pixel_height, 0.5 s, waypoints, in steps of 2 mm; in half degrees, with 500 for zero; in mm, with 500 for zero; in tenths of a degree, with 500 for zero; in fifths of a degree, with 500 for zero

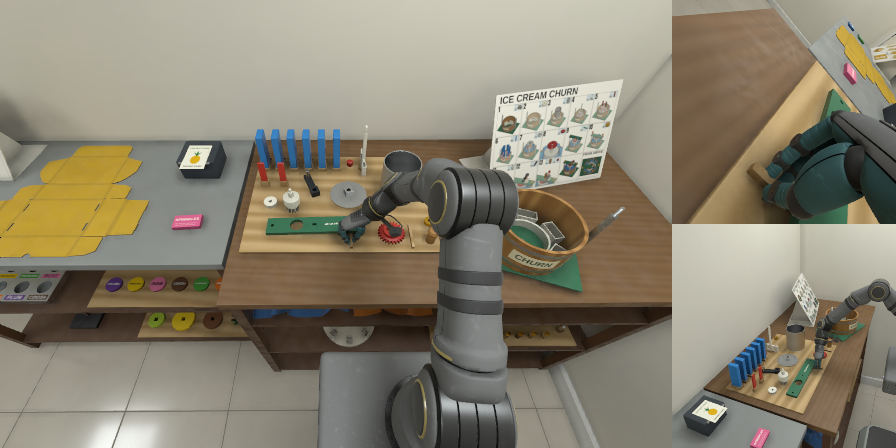R 42 679 472, 0 100 1, -100 0 0, 2, tips 11 31 104, 18 45 105, 4 45 106. Base. Head 0 52. Camera 1542, 0 79 61, 100 0 0

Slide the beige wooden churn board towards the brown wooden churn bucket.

R352250431499500500498t511534481i498480489m500484491 E499500
